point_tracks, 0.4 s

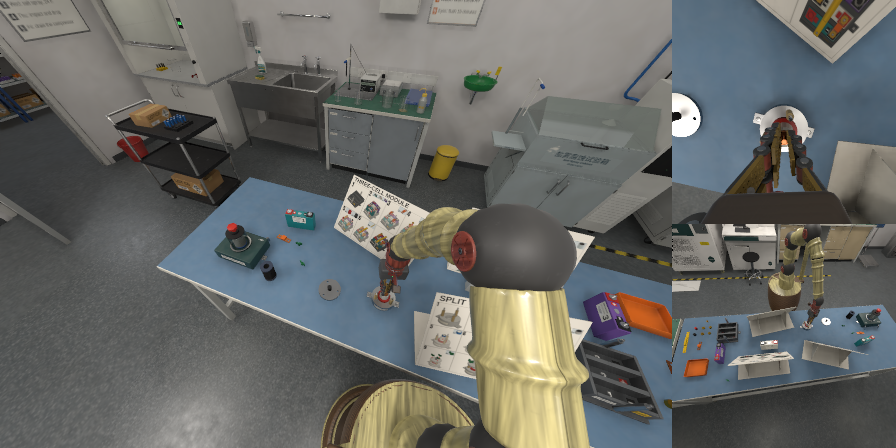R 197 255 879, 0 66 75, 100 3 -3, 9. Base. Camera 918, 0 -66 -75
0: (390.6, 272.7, 0.789)
1: (381.4, 287.7, 0.880)
2: (388.8, 288.0, 0.879)
base: (0.000, 0.000, 0.000)

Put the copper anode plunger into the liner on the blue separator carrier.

0: (390.4, 273.5, 0.794)
1: (381.4, 288.3, 0.884)
2: (388.3, 288.5, 0.883)
